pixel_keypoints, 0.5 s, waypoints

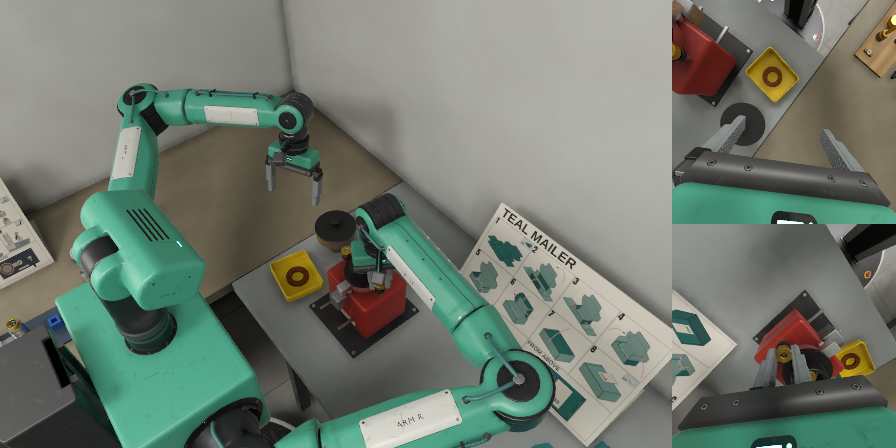R 92 123 1156, 5 65 76, -100 9 -2, 21. L -101 -75 1309, -5 79 61, -89 -32 33, 110. Base. Camera 1142, -5 -65 -76

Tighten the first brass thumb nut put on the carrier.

R543534503545592497540581508 L459389531435456506487462525 B500500500
